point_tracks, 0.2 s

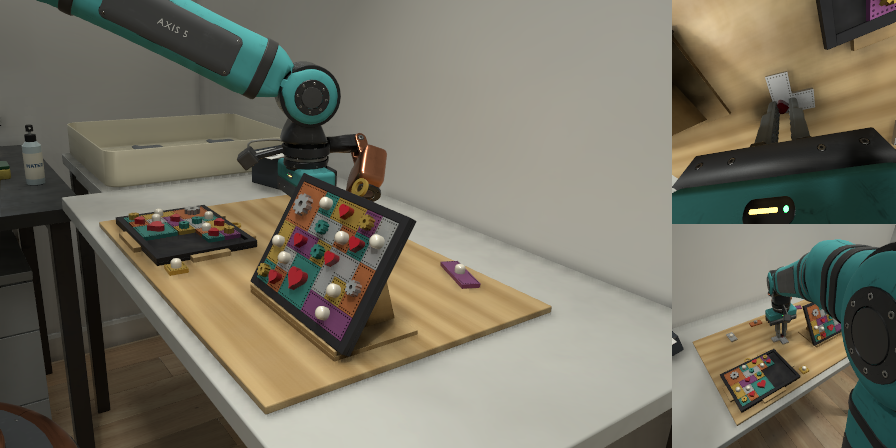R -48 28 926, -3 95 32, -44 -30 85, 15. Camera 354, 3 -95 -32
0: (304.5, 164.4, 0.887)
1: (307.8, 245.0, 0.911)
2: (298.8, 237.5, 0.941)

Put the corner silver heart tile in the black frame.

0: (304.5, 157.9, 0.885)
1: (306.0, 237.4, 0.915)
2: (300.7, 233.1, 0.932)
